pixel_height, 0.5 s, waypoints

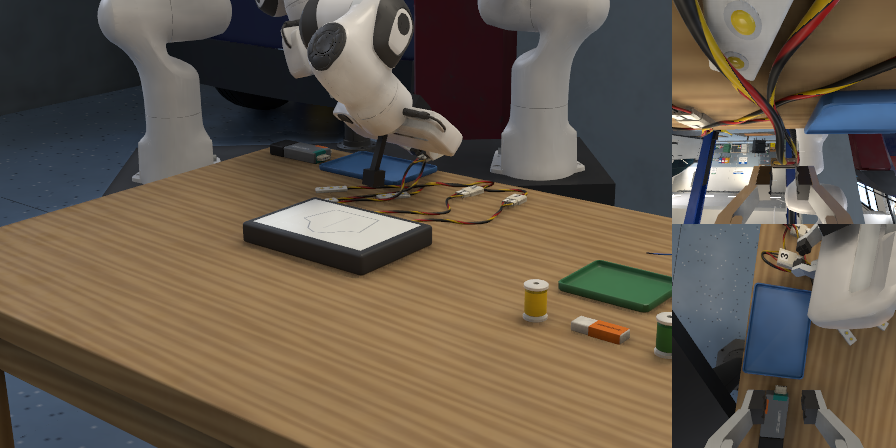R -1 384 1843, 32 91 -28, -57 -5 -82, 30. L 123 461 1718, 52 69 50, -70 0 72, 20. Camera 520, -1 32 95, 100 3 0

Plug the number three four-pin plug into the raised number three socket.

R342087136 L424166039500474500481
